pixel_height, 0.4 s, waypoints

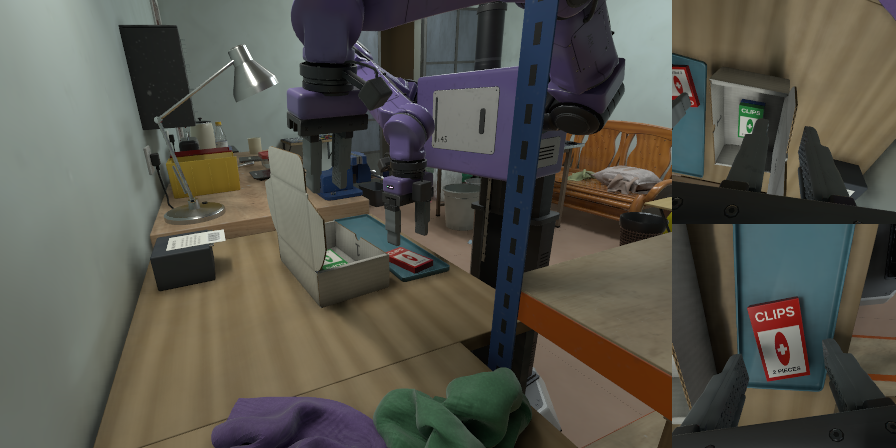R 133 272 684, 0 100 0, 82 0 58, 70. L -20 108 496, -9 98 19, -90 0 -44, 30. Base. Camera 340, -2 33 94, 100 6 0

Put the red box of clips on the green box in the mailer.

R407254020500500500500 L325179231
